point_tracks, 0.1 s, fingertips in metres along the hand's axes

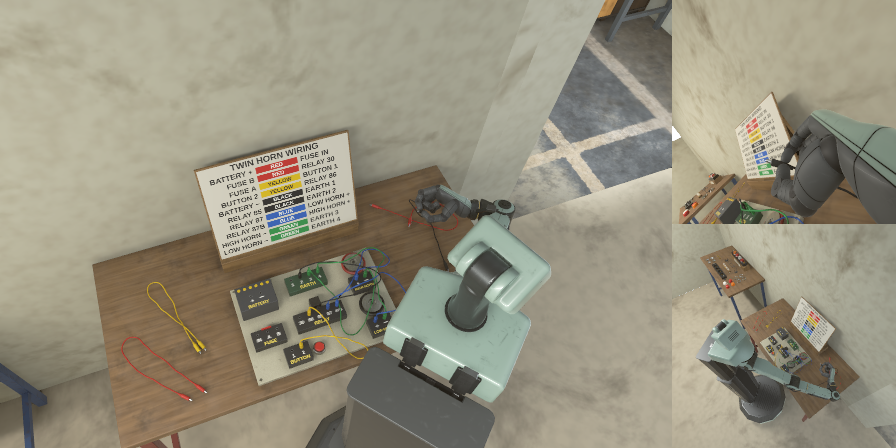R 253 -37 1682, -88 46 -12, -47 -84 28, 0, tips 23 42 129, 25 65 131, 8 54 76, -13 51 68. Base. Camera 1574, 3 -56 -83
0: (450.5, 193.5, 1.696)
1: (418.7, 213.7, 1.679)
2: (415.4, 208.3, 1.685)
3 thumb: (0.023, 0.042, 0.129)
4 index: (0.025, 0.065, 0.131)
5 middle: (0.008, 0.054, 0.076)
6 ring: (-0.013, 0.051, 0.068)
base: (0.000, 0.000, 0.000)

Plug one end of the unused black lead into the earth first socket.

0: (454.2, 185.4, 1.677)
1: (422.2, 202.6, 1.646)
2: (419.0, 197.0, 1.652)
3 thumb: (0.024, 0.052, 0.124)
4 index: (0.027, 0.057, 0.126)
6 ring: (-0.013, 0.051, 0.067)
